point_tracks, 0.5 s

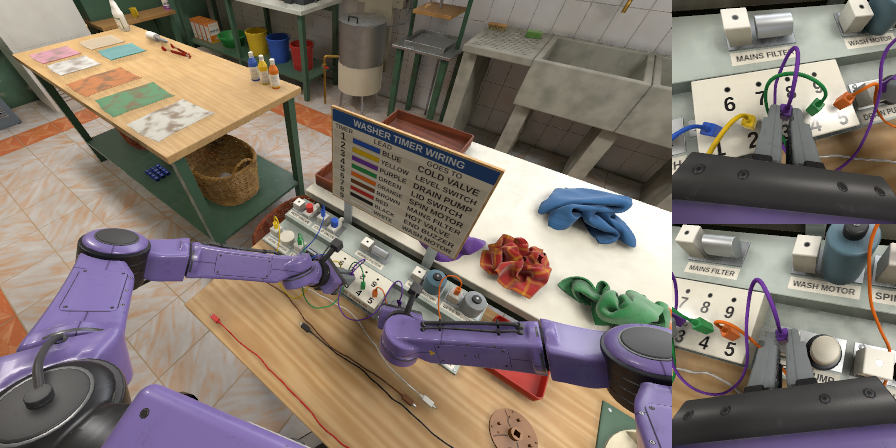R 165 220 763, 18 -2 98, 97 20 -17, 12. L 34 151 822, 59 21 78, 50 66 -56, 12. Base. Camera 798, 0 -65 -76
0: (399.0, 322.5, 0.645)
1: (391.2, 304.6, 0.765)
2: (403.3, 307.5, 0.760)
10: (320.3, 272.8, 0.728)
11: (349.8, 280.4, 0.813)
12: (344.0, 271.9, 0.830)
base: (0.000, 0.000, 0.000)

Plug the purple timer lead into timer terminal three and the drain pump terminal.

0: (397.6, 327.0, 0.662)
1: (392.5, 309.5, 0.781)
2: (399.9, 311.3, 0.778)
10: (320.8, 277.4, 0.746)
11: (348.4, 283.1, 0.834)
12: (344.8, 277.8, 0.845)
